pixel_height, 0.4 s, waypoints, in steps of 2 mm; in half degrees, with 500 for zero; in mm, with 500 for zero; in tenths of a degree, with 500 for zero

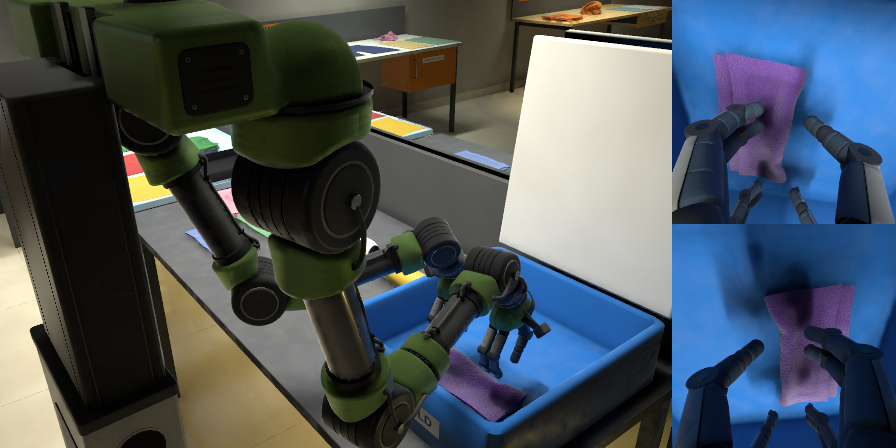R 296 749 950, -4 100 -2, -81 -4 -59, 44, tips 0 -31 145, 12 30 147, -12 30 147. L 217 749 1059, -4 100 -2, 80 5 59, 44, tips 0 31 145, 12 -30 147, -12 -30 146. Base. Camera 1644, -2 42 91, 100 4 0

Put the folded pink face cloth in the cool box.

R495322485502499497501t500500500i500500500m500501500 L444293485501500496499t500500500i500499500m500500500 B500500500
